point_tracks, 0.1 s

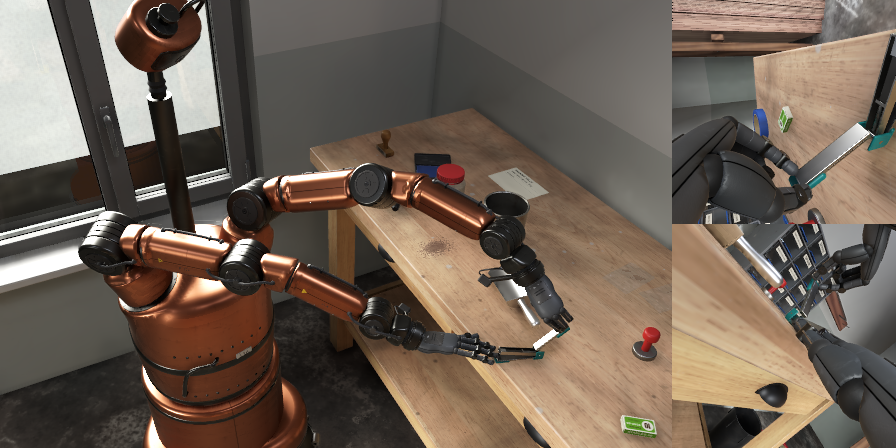R 273 303 1391, 52 74 43, 80 -26 -54, 25, tips 47 87 63, 23 120 81, 4 129 85, -15 121 82. L 450 202 1290, 60 55 58, -18 -61 77, 4, tips 13 -26 104, 14 -50 105, 5 -36 62, -8 -34 55. Camera 1922, 0 -79 -61
0: (435.2, 325.4, 1.339)
1: (451.1, 363.5, 1.403)
2: (469.8, 360.7, 1.379)
3: (0.047, 0.087, 0.063)
4: (0.023, 0.120, 0.081)
5: (0.004, 0.129, 0.085)
6: (-0.015, 0.121, 0.082)
10: (532.8, 294.0, 1.220)
11: (555.0, 318.7, 1.299)
12: (560.3, 327.5, 1.280)
13: (0.013, -0.026, 0.104)
14: (0.014, -0.050, 0.105)
15: (0.005, -0.036, 0.062)
16: (-0.008, -0.034, 0.055)

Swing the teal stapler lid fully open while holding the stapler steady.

0: (435.4, 328.4, 1.344)
1: (452.4, 365.8, 1.406)
2: (465.0, 364.3, 1.390)
5: (0.004, 0.111, 0.100)
10: (535.5, 295.4, 1.227)
11: (557.2, 319.2, 1.307)
12: (563.0, 328.6, 1.287)
14: (0.013, -0.052, 0.105)
